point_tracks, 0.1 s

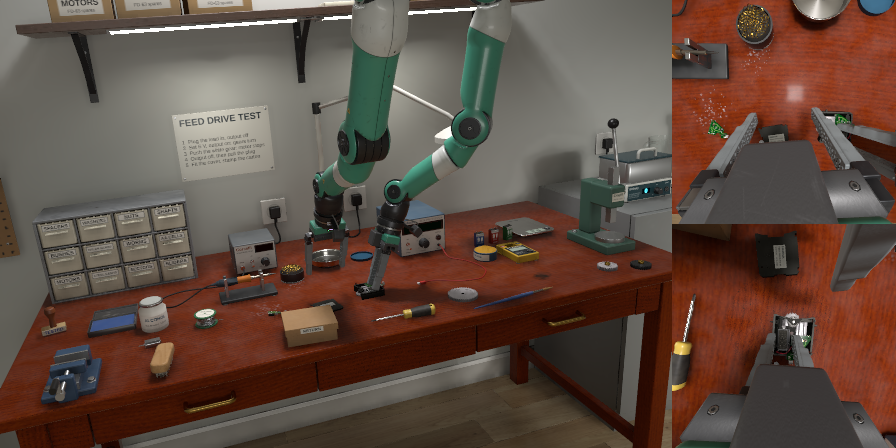R 97 151 1434, -24 95 20, -29 -27 92, 25. L -26 107 1427, -5 82 57, 92 -19 35, 80. Base. Camera 601, -8 -95 -29
0: (385.1, 237.6, 1.411)
1: (376.0, 284.9, 1.414)
2: (369.9, 278.5, 1.455)
10: (326.5, 226.4, 1.359)
11: (342.6, 260.7, 1.444)
12: (306.3, 269.0, 1.410)
base: (0.000, 0.000, 0.000)

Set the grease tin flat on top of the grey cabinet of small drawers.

0: (385.7, 238.1, 1.408)
1: (376.5, 285.5, 1.411)
2: (370.4, 279.1, 1.453)
10: (326.5, 226.4, 1.359)
11: (342.5, 260.7, 1.444)
12: (306.3, 269.0, 1.410)
